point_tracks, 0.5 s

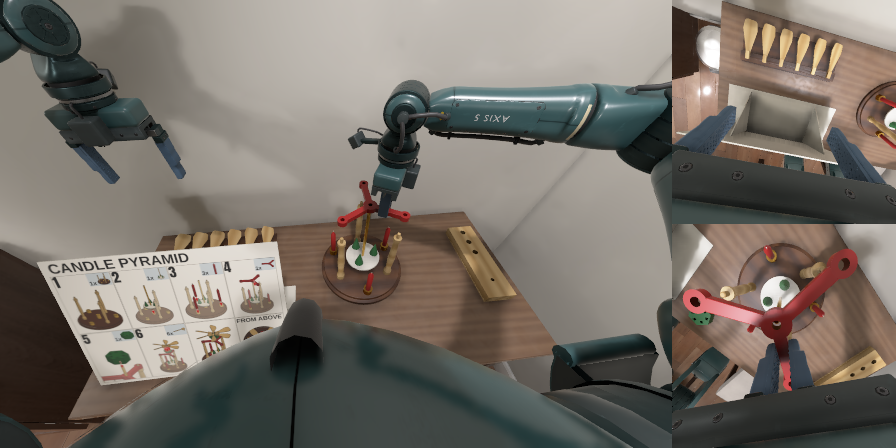R 107 -34 490, 0 67 74, 41 -68 62, 13. L -356 -94 417, 0 68 74, 99 -9 8, 110. Base. Head -7 48. Camera 605, 0 -67 -74
0: (394.5, 158.9, 0.402)
1: (381.8, 212.3, 0.480)
2: (385.9, 202.8, 0.500)
10: (92.3, 103.4, 0.329)
11: (180.6, 169.7, 0.422)
12: (106.6, 174.9, 0.412)
base: (0.000, 0.000, 0.000)
head: (-0.122, 0.837)

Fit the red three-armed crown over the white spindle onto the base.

0: (393.5, 164.7, 0.409)
1: (381.4, 215.5, 0.489)
2: (384.8, 207.5, 0.506)
